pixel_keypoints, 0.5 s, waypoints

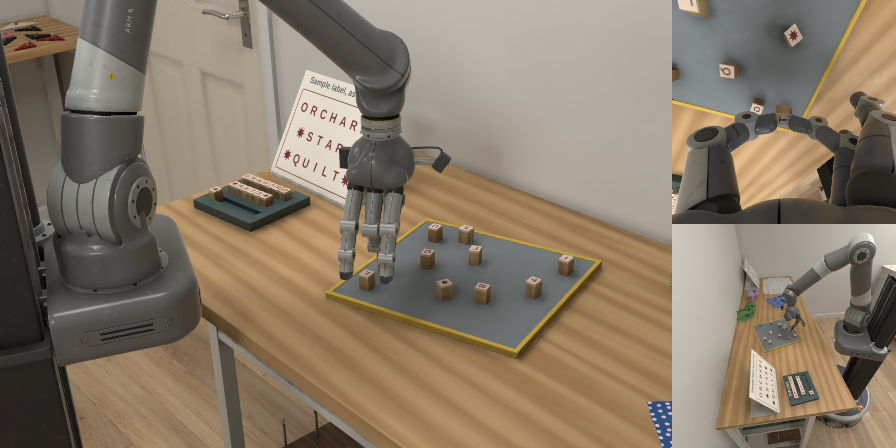R 73 31 1446, 4 93 37, -32 36 -88, 12, tips 0 -20 158, 30 94 176, 0 15 160, -30 95 176. Base. Camera 748, -5 -90 -44

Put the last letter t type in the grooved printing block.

R483381576487482568480488576t500504497i500500500m500492496r500500500 B500500500
